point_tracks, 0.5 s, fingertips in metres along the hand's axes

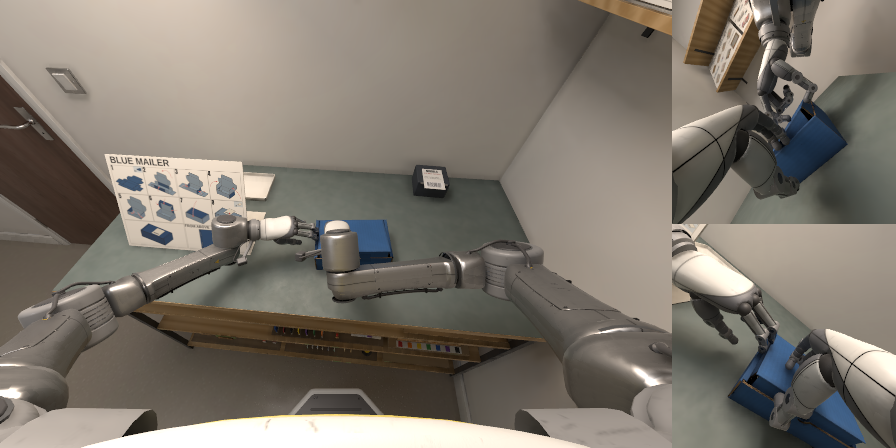R -9 73 732, 0 55 83, 0 -83 55, 25, tips 15 24 121, 16 83 124, 7 47 80, -11 44 71. L -95 48 787, 57 28 77, -80 38 46, 51, tips 13 -17 134, 26 -84 135, 7 -84 135, -11 -43 71. Base. Head 0 50. Camera 702, 0 -64 -77
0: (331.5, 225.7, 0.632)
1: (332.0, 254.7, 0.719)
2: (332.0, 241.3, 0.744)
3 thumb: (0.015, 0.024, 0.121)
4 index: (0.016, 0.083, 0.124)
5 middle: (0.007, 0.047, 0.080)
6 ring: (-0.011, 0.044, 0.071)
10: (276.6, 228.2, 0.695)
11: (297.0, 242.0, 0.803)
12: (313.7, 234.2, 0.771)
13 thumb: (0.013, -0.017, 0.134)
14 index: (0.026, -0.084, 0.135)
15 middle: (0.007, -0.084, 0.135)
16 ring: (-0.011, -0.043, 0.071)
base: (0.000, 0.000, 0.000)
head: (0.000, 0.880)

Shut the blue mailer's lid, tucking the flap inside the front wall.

0: (333.9, 225.6, 0.640)
1: (334.1, 258.0, 0.717)
2: (334.1, 244.7, 0.747)
3 thumb: (0.015, 0.021, 0.122)
4 index: (0.017, 0.079, 0.123)
5 middle: (0.007, 0.046, 0.081)
10: (281.5, 215.2, 0.669)
11: (296.7, 234.5, 0.777)
12: (314.0, 228.3, 0.756)
14 index: (0.025, -0.073, 0.133)
15 middle: (0.007, -0.085, 0.135)
